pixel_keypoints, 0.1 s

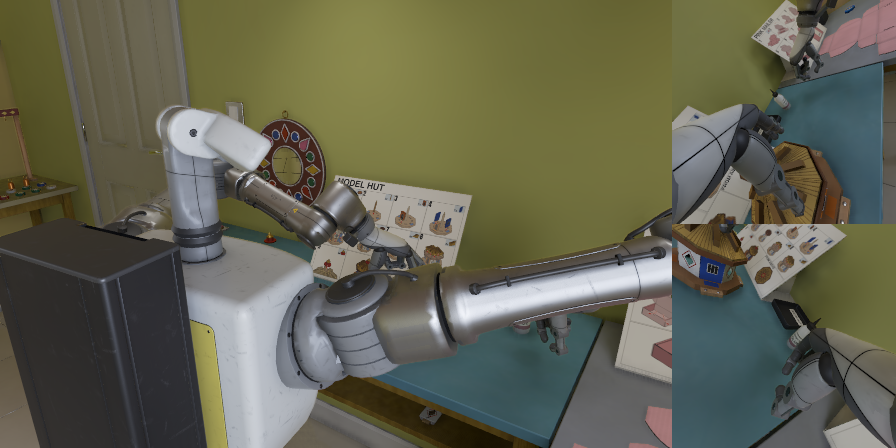R 435 246 1022, 3 94 34, -9 -33 94, 8, tips 17 33 122, 18 68 124, 7 47 80, -11 44 71. L 127 138 1104, 7 92 39, -98 13 -14, 101, tips 9 8 134, 22 -111 135, 6 -108 136, -11 -44 71. Base. Camera 650, -3 -94 -33

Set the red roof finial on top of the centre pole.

R718600500713683503708674497t500500500m500500500r500500500 L555518500529598500583586500t500503499i503499499m501495499r500500500 B500500500
